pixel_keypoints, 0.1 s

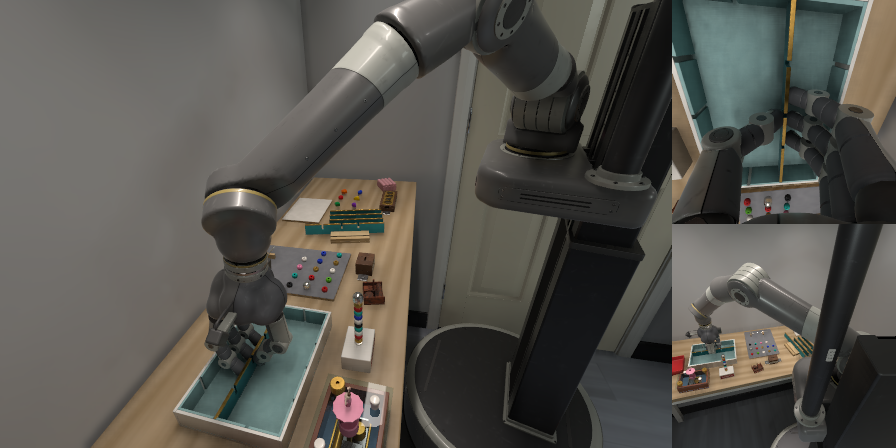R -139 216 544, -7 86 50, -97 -19 18, 0, tips 0 -11 175, 30 11 178, 0 11 177, -30 11 177. Camera 485, -5 -88 -48

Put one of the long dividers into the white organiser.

R413609498424690498410685499t500497500i500503500m500503500r500503500
